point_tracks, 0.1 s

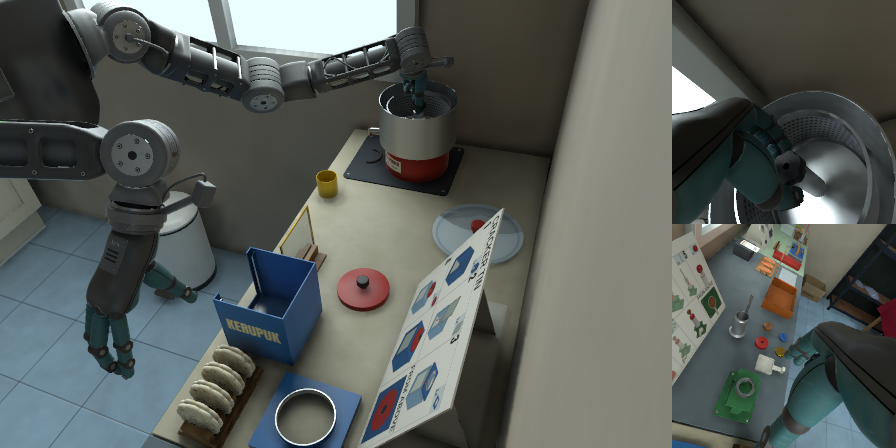R -220 131 667, 19 71 67, -52 65 -54, 96, tips 15 -12 123, 21 106 124, 4 106 125, -13 107 122. L 214 -316 1407, 9 74 66, -9 67 -74, 43, tips 15 -18 125, 24 -76 126, 7 -76 125, -10 -41 66. Camera 920, -7 -74 -67
0: (111.1, 264.9, 0.586)
1: (188.4, 295.0, 0.699)
2: (122.2, 366.7, 0.635)
3: (0.015, -0.012, 0.123)
4: (0.021, 0.106, 0.124)
5: (0.004, 0.106, 0.125)
6: (-0.013, 0.107, 0.122)
10: (417.3, 58.5, 1.328)
11: (417.1, 108.2, 1.384)
12: (416.6, 96.0, 1.430)
13: (0.015, -0.018, 0.125)
14: (0.024, -0.076, 0.126)
15: (0.007, -0.076, 0.125)
16: (-0.010, -0.041, 0.066)

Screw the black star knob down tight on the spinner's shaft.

0: (111.4, 264.8, 0.586)
1: (188.7, 294.8, 0.699)
2: (122.6, 366.4, 0.636)
10: (418.2, 58.6, 1.327)
11: (421.5, 107.8, 1.383)
12: (412.9, 96.5, 1.430)
13: (0.015, -0.017, 0.124)
14: (0.023, -0.076, 0.125)
